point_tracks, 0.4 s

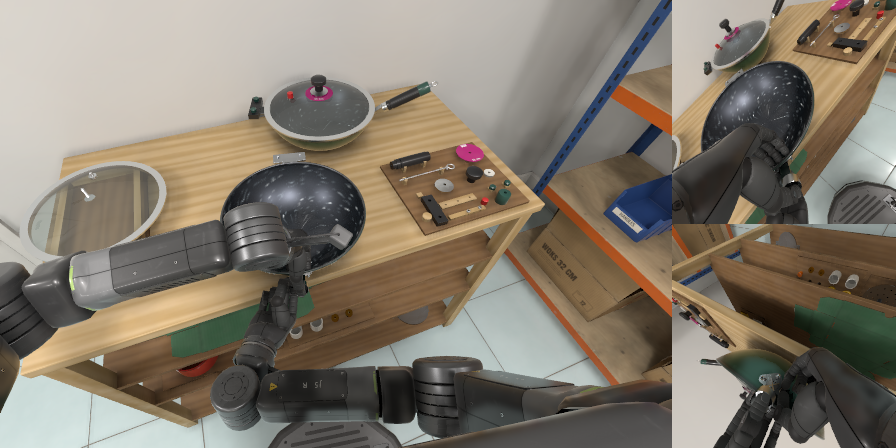R -88 98 634, 14 -96 24, 12 26 96, 0, tips 17 36 106, 19 55 108, 7 44 76, -10 41 67, -22 40 60. L -62 98 609, 10 77 64, 0 64 -77, 43, tips 15 -17 124, 21 -77 125, 4 -72 125, -12 -72 122, -27 -71 109. Base. Head -10 52. Camera 631, 0 -61 -79
0: (277.6, 339.6, 0.606)
1: (287.9, 273.6, 0.625)
2: (290.5, 274.8, 0.644)
3: (0.017, 0.036, 0.106)
4: (0.019, 0.055, 0.108)
5: (0.007, 0.044, 0.076)
6: (-0.010, 0.041, 0.067)
7: (-0.022, 0.040, 0.060)
10: (288.8, 226.8, 0.533)
11: (299.9, 289.7, 0.585)
12: (302.7, 263.7, 0.633)
13: (0.015, -0.017, 0.124)
14: (0.021, -0.077, 0.125)
15: (0.004, -0.072, 0.125)
16: (-0.012, -0.072, 0.122)
17: (-0.027, -0.071, 0.109)
base: (0.000, 0.000, 0.000)
head: (-0.174, 0.909)

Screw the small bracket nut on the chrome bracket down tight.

0: (277.5, 339.3, 0.605)
1: (287.6, 273.2, 0.623)
2: (290.7, 274.6, 0.645)
3: (0.019, 0.033, 0.105)
4: (0.020, 0.059, 0.108)
7: (-0.021, 0.040, 0.061)
10: (289.1, 227.3, 0.534)
11: (300.5, 286.9, 0.591)
12: (302.6, 267.1, 0.628)
13: (0.015, -0.029, 0.123)
14: (0.021, -0.072, 0.125)
15: (0.004, -0.068, 0.125)
16: (-0.012, -0.070, 0.122)
